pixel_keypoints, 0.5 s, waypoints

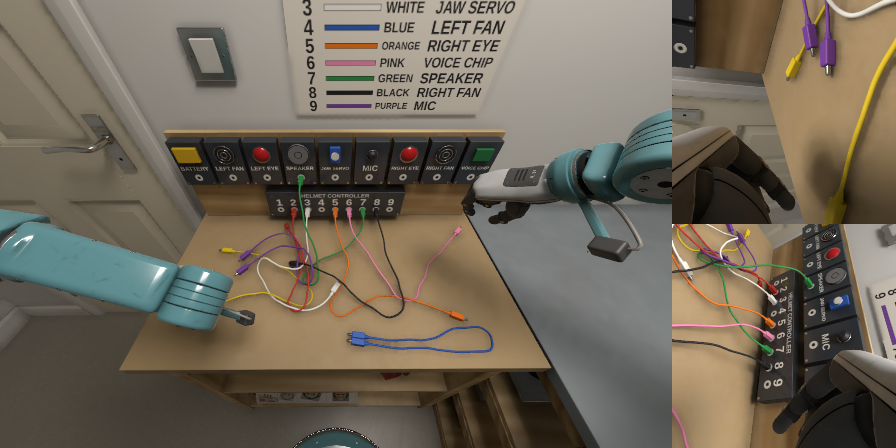R 271 -17 432, 24 39 89, -82 -41 40, 12, tips 15 28 124, 16 66 125, 6 43 74. L -313 164 458, -58 70 41, 35 67 -65, 11, tips 14 -29 124, 15 -65 125, 6 -43 74. Base. Head 0 46. Camera 493, 0 -70 -72

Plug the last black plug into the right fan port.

R622464522600505543587504518t500500500i500500500m500500500 L361507453346565515354546517t500501500i500500500m500500499 E501500
